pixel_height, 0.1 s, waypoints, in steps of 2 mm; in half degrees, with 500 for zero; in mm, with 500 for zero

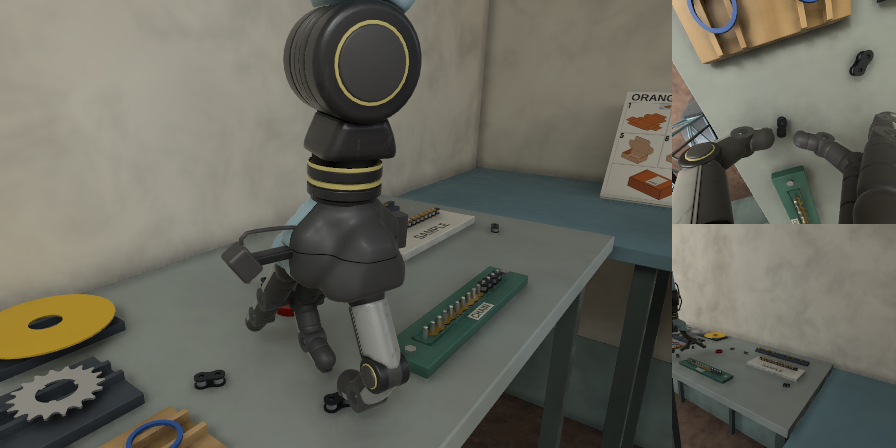R 0 270 388, -3 100 4, -52 -5 85, 22, tips 0 -24 158, 30 119 162, 0 22 160, -30 122 159. Camera 1159, 0 30 95, 100 0 0

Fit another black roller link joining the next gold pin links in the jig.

R336389438500498500495t500504500i500505495m500496500r500502498
